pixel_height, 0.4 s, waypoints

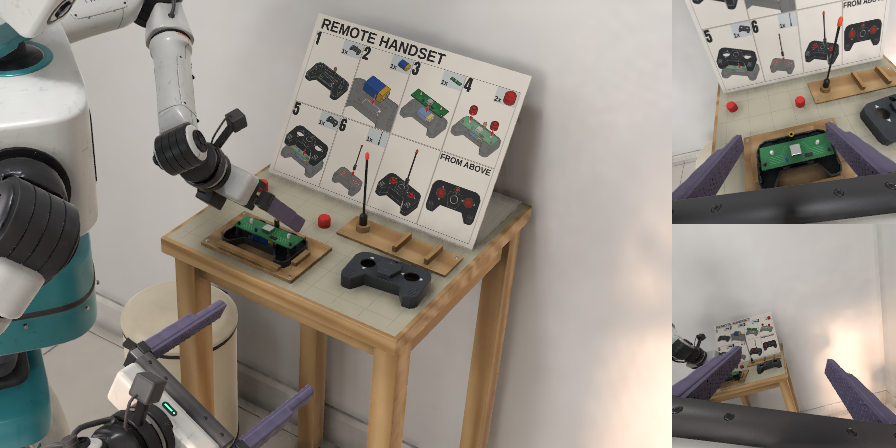R -57 807 962, 58 7 81, 73 38 -56, 128. L -78 983 1544, 44 71 55, 78 0 -63, 126. Base. Camera 1051, 2 55 84, 100 -4 0

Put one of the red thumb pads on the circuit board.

R256353244500500500500 L253165085496550505460 B500500500
